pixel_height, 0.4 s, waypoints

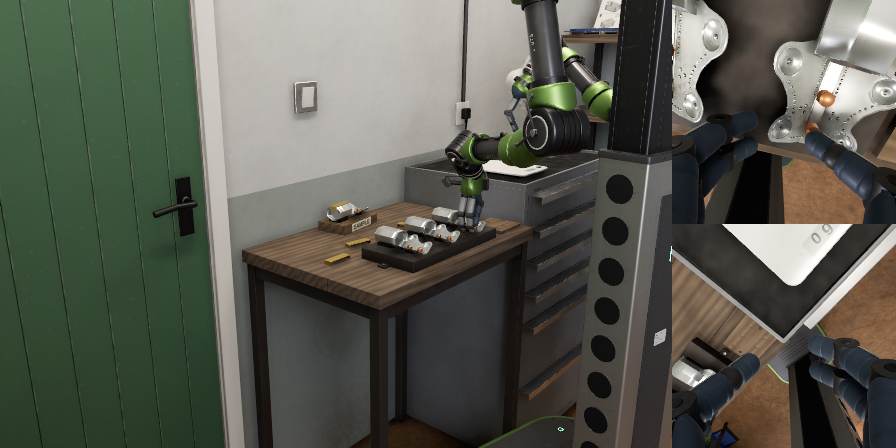R 561 273 1943, 0 100 0, 100 0 4, 39, tips 0 -29 145, 12 28 146, -12 28 146. L 361 502 1700, 2 100 4, 53 -4 84, 37, tips 0 25 143, 12 -29 146, -12 -29 147. Base. Camera 558, -1 28 96, 100 2 0

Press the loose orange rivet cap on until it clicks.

R524126285500500500499t500500500i500499500m500499500 L471223057495500502512t500512506i500500500m500500500 B500501500
